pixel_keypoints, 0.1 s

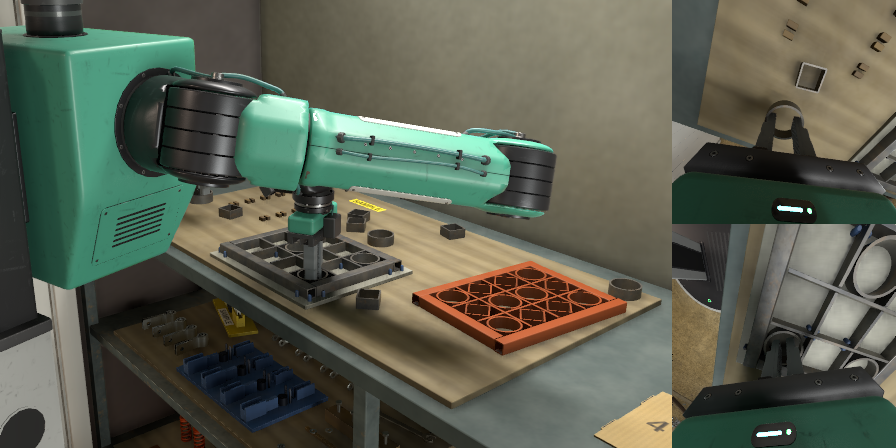R -40 88 1347, -1 95 32, 36 -29 89, 8. L -292 -67 1672, -1 94 34, 81 20 -55, 24. Base. Camera 1422, 1 -94 -33

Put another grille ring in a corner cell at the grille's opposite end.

R476472499472576497480566501 L366366483377453482360446484
